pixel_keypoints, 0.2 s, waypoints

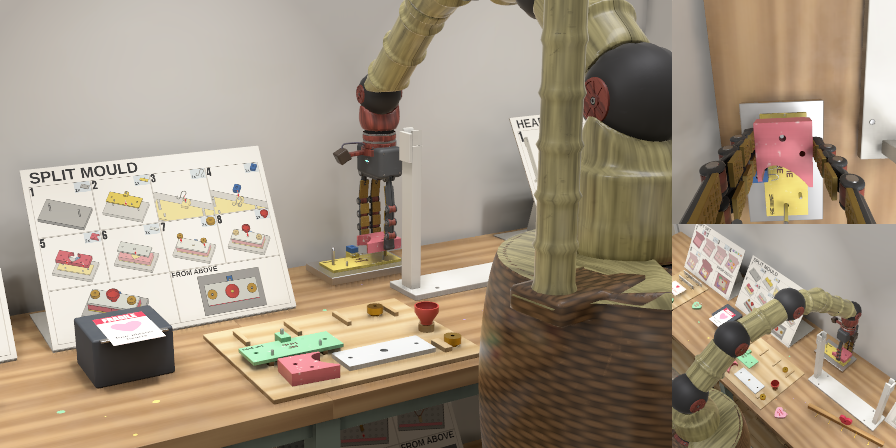R 84 22 1953, 1 97 26, 47 23 -85, 59. Camera 604, -1 -96 -26

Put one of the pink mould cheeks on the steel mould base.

R543426501534510499551522503
